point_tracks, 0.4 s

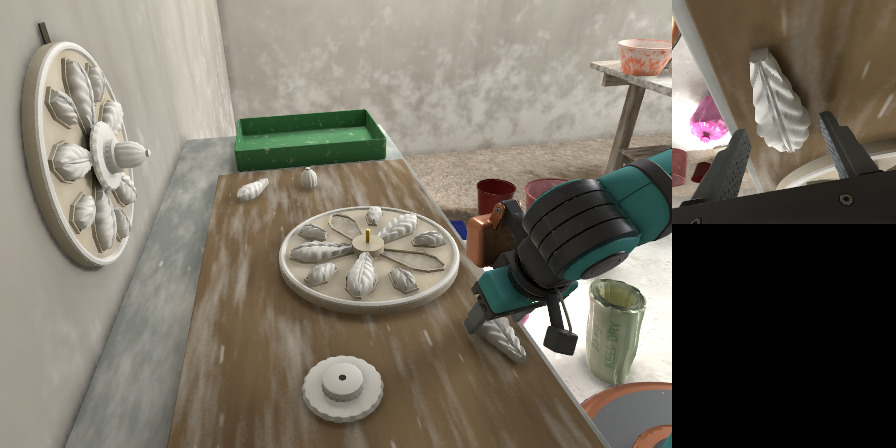R 224 133 658, -10 57 82, -95 18 -24, 63. Camera 488, -4 -86 -50
0: (531.7, 277.0, 0.560)
1: (518.9, 310.7, 0.668)
2: (468.1, 324.1, 0.648)

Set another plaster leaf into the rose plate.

0: (532.0, 277.3, 0.559)
1: (510.7, 313.2, 0.664)
2: (477.0, 322.1, 0.651)
